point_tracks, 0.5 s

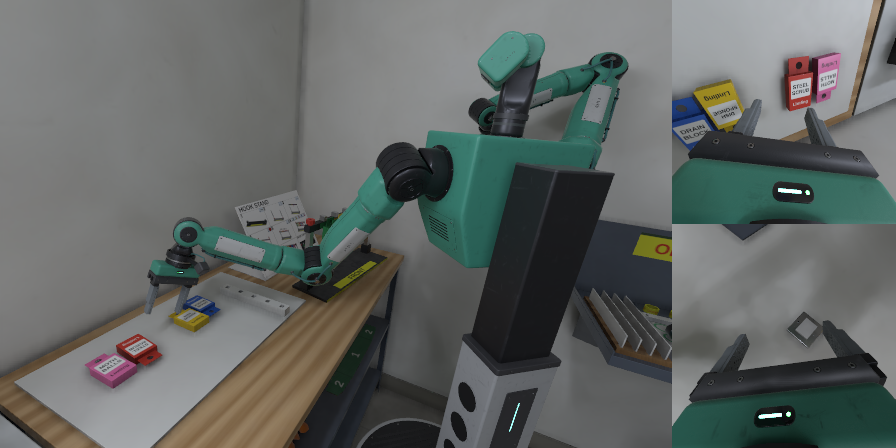R 605 -263 1139, 64 46 62, -73 62 29, 110. L -446 218 817, -31 95 1, -61 -19 -77, 65. Base. Camera 608, 9 -95 -31
0: (491.4, 129.0, 1.065)
1: (518.5, 137.9, 1.120)
2: (486.6, 162.4, 1.158)
10: (177.3, 263.3, 0.816)
11: (145.6, 307.4, 0.785)
12: (179.4, 307.0, 0.850)
base: (0.000, 0.000, 0.000)

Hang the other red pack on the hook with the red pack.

0: (491.3, 128.8, 1.065)
1: (518.4, 137.8, 1.120)
2: (486.5, 162.3, 1.158)
10: (128.5, 287.6, 0.761)
11: (113.2, 338.7, 0.758)
12: (148.7, 323.0, 0.829)
